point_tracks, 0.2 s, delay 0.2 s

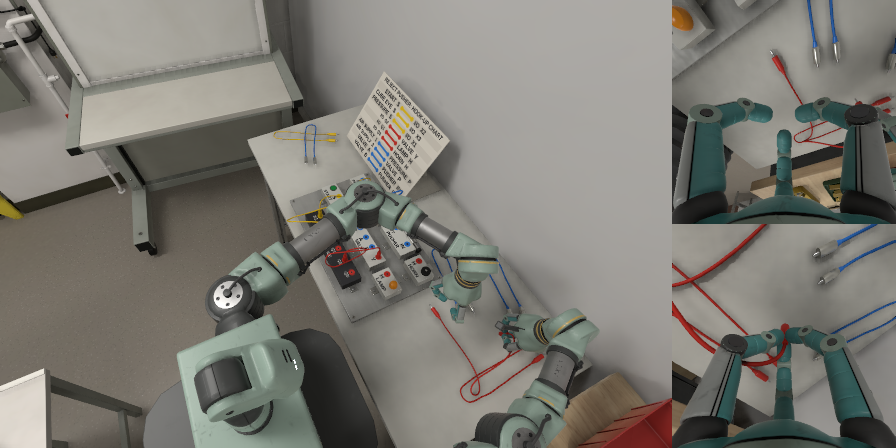R 467 300 986, -13 32 94, 63 -70 33, 3, tips 0 -9 144, 9 5 145, -8 5 144. L 308 213 965, 2 59 81, 89 -38 26, 28, tips 0 22 132, 19 -11 132, -19 -11 132. Base. Camera 1044, 0 -57 -82
0: (535.3, 331.5, 0.873)
1: (504.6, 336.5, 0.982)
2: (508.6, 329.6, 0.990)
3: (0.000, -0.009, 0.144)
4: (0.009, 0.005, 0.145)
5: (-0.008, 0.005, 0.144)
10: (462.6, 282.7, 0.868)
11: (457.7, 299.2, 0.971)
12: (443.2, 307.1, 0.959)
13: (0.000, 0.022, 0.132)
14: (0.019, -0.011, 0.132)
15: (-0.019, -0.011, 0.132)
base: (0.000, 0.000, 0.000)

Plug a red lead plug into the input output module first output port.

0: (534.3, 330.2, 0.877)
1: (505.5, 335.9, 0.986)
2: (509.1, 330.0, 0.992)
3: (0.000, -0.008, 0.144)
4: (0.006, 0.003, 0.144)
5: (-0.005, 0.003, 0.143)
10: (465.2, 283.6, 0.864)
11: (459.5, 299.9, 0.968)
12: (444.1, 306.6, 0.957)
